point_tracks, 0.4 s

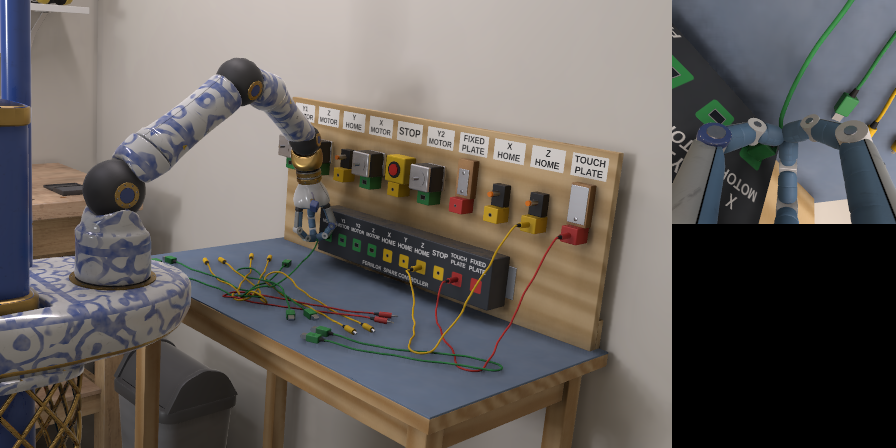R -49 38 2092, 9 94 34, -91 -5 40, 0, tips 0 -8 134, 9 1 134, -1 6 132. Base. Camera 582, 7 -97 -23
0: (309.8, 191.8, 2.051)
1: (318.6, 238.6, 2.088)
2: (311.2, 238.1, 2.096)
3: (0.000, -0.008, 0.134)
4: (0.009, 0.001, 0.134)
5: (-0.001, 0.006, 0.132)
base: (0.000, 0.000, 0.000)

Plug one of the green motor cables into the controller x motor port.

0: (314.4, 191.3, 2.061)
1: (323.0, 237.9, 2.098)
2: (315.6, 237.4, 2.106)
3: (0.000, -0.003, 0.131)
4: (0.001, 0.001, 0.130)
5: (0.000, 0.001, 0.130)
base: (-0.001, 0.000, 0.000)
